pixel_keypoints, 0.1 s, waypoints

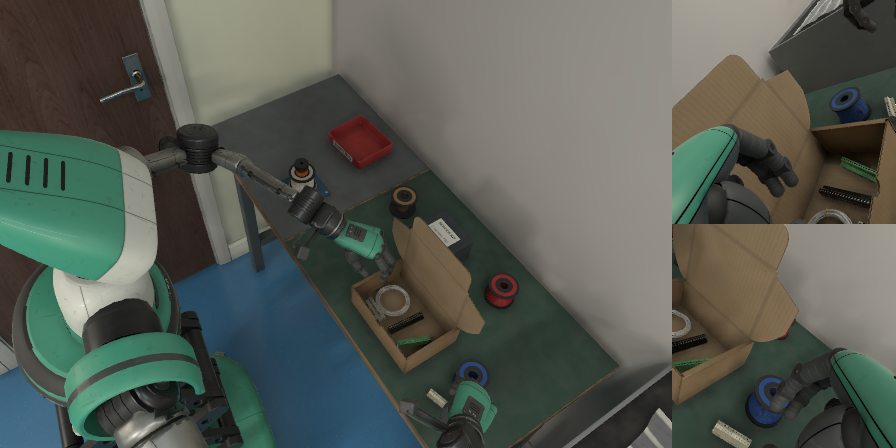R 218 337 1084, -10 36 93, 59 -73 35, 27, tips 15 25 124, 24 68 125, 6 68 125, -10 40 66, -22 39 60. L 83 107 1254, 27 66 70, -91 -6 40, 27, tips 15 -26 124, 24 -68 125, 6 -68 126, -10 -40 66, -22 -39 59. Base. Camera 1235, 1 -59 -81

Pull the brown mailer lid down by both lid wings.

R634755501608776502619749500t500499500m500499499l500500500 L523518502528569500546571503t500500500i500500500m500500500r500500500l501500500 B499486514
